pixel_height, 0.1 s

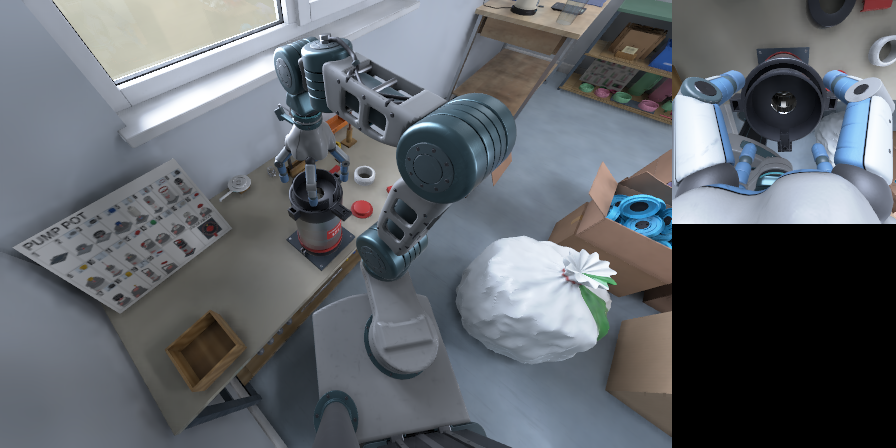R -56 453 436, 0 100 0, 100 0 2, 134, tips 0 -76 157, 77 0 158, 0 77 158, -77 0 158. Base. Camera 785, 0 84 54, 100 0 0

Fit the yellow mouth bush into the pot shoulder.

R313175335500500500501t500499501m500500500r500500500 B500500500
